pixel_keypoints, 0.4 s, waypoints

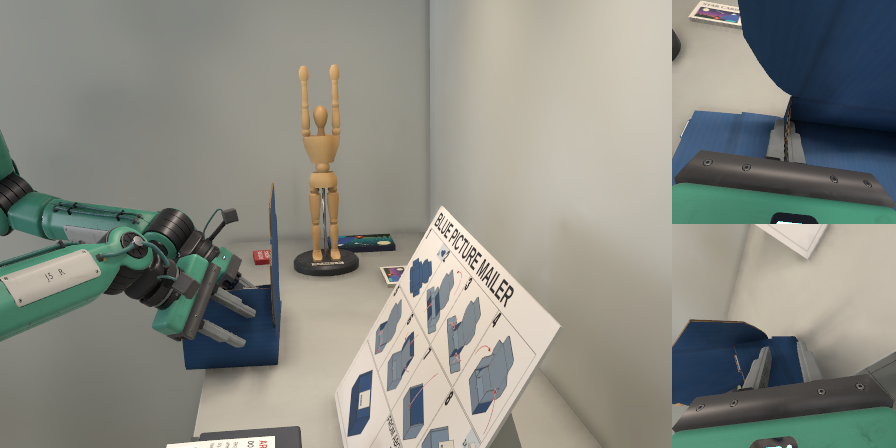R -139 149 1107, 72 48 50, -27 86 -44, 36. L -128 141 1359, 79 59 16, 1 25 -97, 2. Base. Camera 1266, -3 -97 -25

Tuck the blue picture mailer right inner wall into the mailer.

R345586536412624533402672525 L374568502427628504428623500 B500500500
